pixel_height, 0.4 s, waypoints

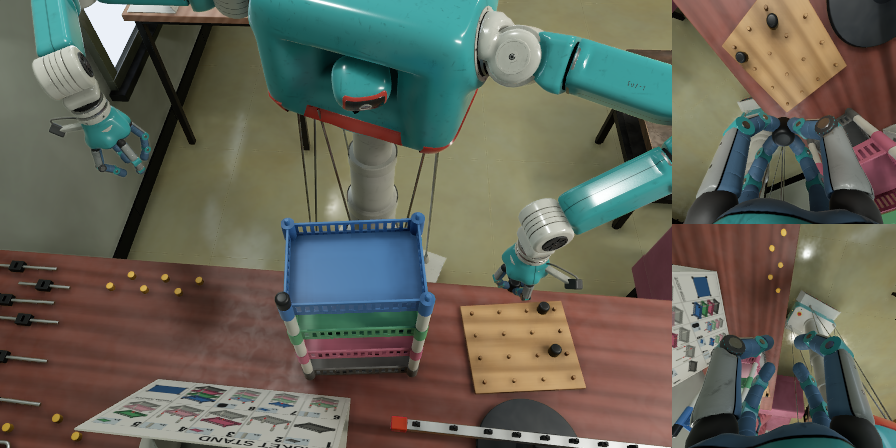R -433 754 626, 14 99 -7, 69 -5 73, 35, tips 0 -24 123, 24 0 123, 0 24 123, -24 0 123. L 301 944 443, 0 100 -1, 10 -1 -100, 17, tips 0 14 122, 15 0 122, 0 -16 122, -15 0 122. Base. Camera 1168, -5 85 53, 100 6 0

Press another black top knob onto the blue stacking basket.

R131162414500500500499t500500500i500500499m500499500r500500500 L502253368500500500485t500469475i458500458m500541458r541500459
